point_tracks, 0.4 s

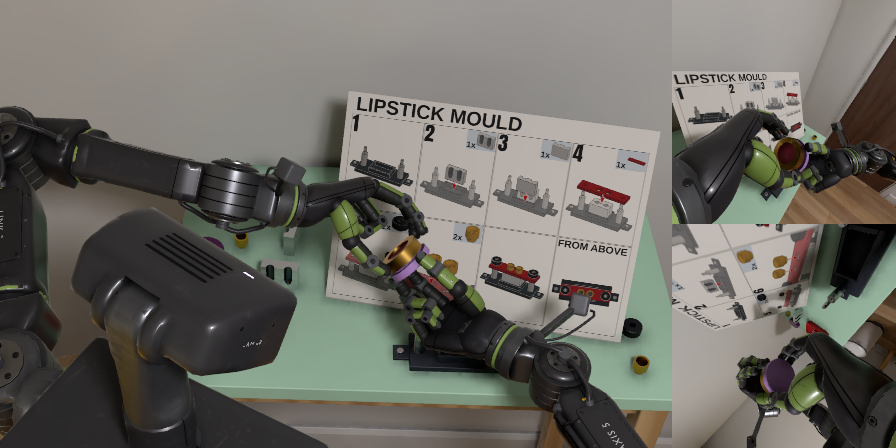R 95 52 1302, -69 -72 -11, -38 22 90, 50, tips 14 13 124, 25 78 125, 7 78 125, -10 43 56, -22 42 51. L 77 29 1297, 68 72 14, -58 65 -49, 58, tips 15 -10 124, 24 -83 125, 6 -83 125, -10 -41 64, -22 -40 58. Base. Camera 1152, 2 -71 -70
0: (477.3, 333.8, 1.315)
1: (424.7, 259.8, 1.271)
2: (399.8, 270.4, 1.334)
3: (0.014, 0.013, 0.124)
4: (0.025, 0.078, 0.125)
5: (0.007, 0.078, 0.125)
6: (-0.010, 0.043, 0.056)
7: (-0.022, 0.042, 0.051)
10: (330.6, 176.0, 1.280)
11: (379.6, 267.8, 1.278)
12: (414.7, 225.8, 1.316)
13: (0.015, -0.010, 0.124)
14: (0.024, -0.083, 0.125)
15: (0.006, -0.083, 0.125)
16: (-0.010, -0.041, 0.064)
17: (-0.022, -0.040, 0.058)
base: (0.000, 0.000, 0.000)

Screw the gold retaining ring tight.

0: (477.9, 334.0, 1.315)
1: (422.4, 261.2, 1.278)
2: (402.8, 269.6, 1.327)
3: (0.019, 0.060, 0.109)
4: (0.021, 0.054, 0.119)
5: (0.006, 0.055, 0.118)
6: (-0.010, 0.043, 0.055)
7: (-0.022, 0.041, 0.051)
10: (330.5, 176.0, 1.282)
11: (400.1, 252.4, 1.261)
12: (394.4, 240.4, 1.338)
14: (0.024, -0.084, 0.125)
16: (-0.010, -0.040, 0.066)
17: (-0.021, -0.040, 0.059)
